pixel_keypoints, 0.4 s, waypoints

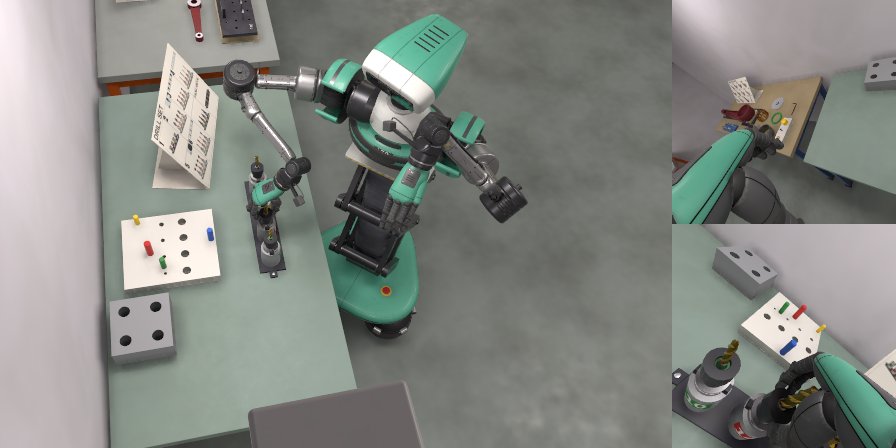R -221 -34 1991, -7 53 85, -97 17 -19, 35, tips 13 20 124, 24 70 126, 6 70 125, -10 41 58, -21 40 52. L 145 -39 1559, -8 52 85, 47 -73 49, 96, tips 15 12 123, 21 -106 124, 4 -106 125, -13 -107 122, -28 -104 102. Base. Camera 1834, 8 -52 -85

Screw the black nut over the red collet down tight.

R429451500435488495424478505t505514497i499492499m500495499r500500499l500501499 L566433500567451500547501500 B500500500
